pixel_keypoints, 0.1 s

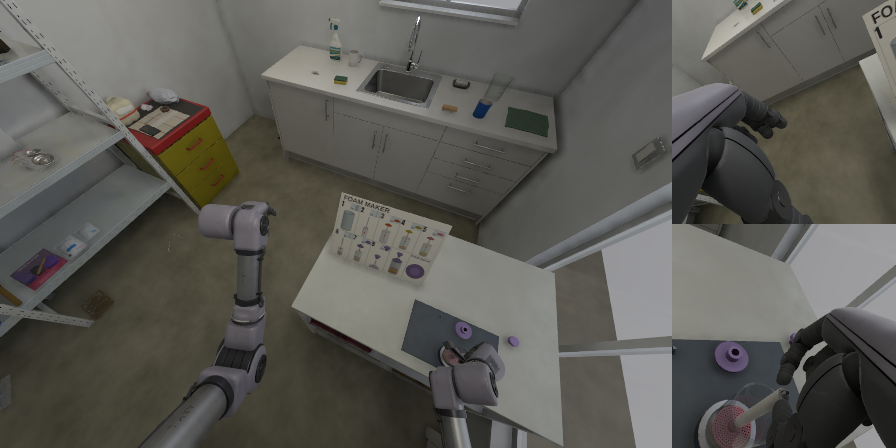R 409 402 686, 5 51 86, 92 -37 17, 7, tips 15 30 109, 22 58 110, 5 45 63, -12 43 56, -28 40 51. L -218 13 700, 0 53 85, -11 84 -53, 96, tips 15 12 123, 26 -105 124, 5 -106 125, -16 -106 122, -40 -102 103. Base. Camera 942, 0 -53 -85

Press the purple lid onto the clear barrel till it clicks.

R660685480631691482642683484t501490500i501512499m500498507r500497507l501498506 L418470500 B500500500
